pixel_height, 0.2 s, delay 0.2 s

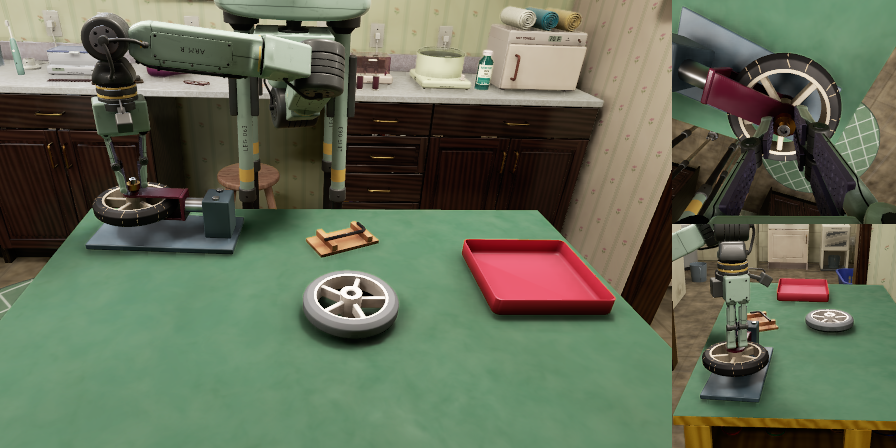R -360 367 817, 0 100 0, -90 0 -43, 22. Base. Camera 486, 2 48 88, 100 -4 0

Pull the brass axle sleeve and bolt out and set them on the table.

R131176123500500500478 B500500500
